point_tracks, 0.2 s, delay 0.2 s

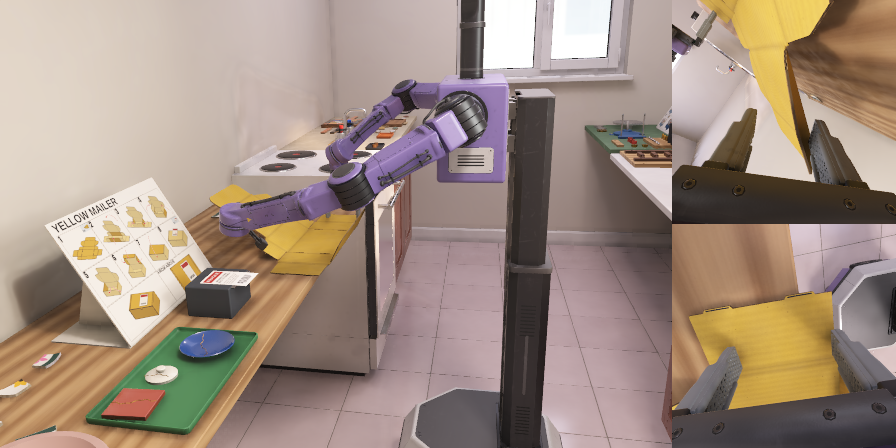R 24 -35 2025, 6 95 29, 97 1 -24, 94. L -253 -14 1715, 0 -2 100, -86 50 1, 56. Base. Camera 1439, -5 -95 -30
0: (340.0, 178.1, 1.989)
1: (325.9, 212.6, 2.038)
2: (358.6, 212.8, 2.011)
10: (240.0, 218.4, 1.595)
11: (235.4, 224.6, 1.715)
12: (258.2, 211.3, 1.714)
base: (0.000, 0.000, 0.000)

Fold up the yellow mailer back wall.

0: (337.4, 183.2, 1.999)
1: (323.3, 217.3, 2.048)
2: (355.9, 217.7, 2.021)
10: (240.4, 218.0, 1.594)
11: (235.8, 224.2, 1.714)
12: (258.7, 210.9, 1.713)
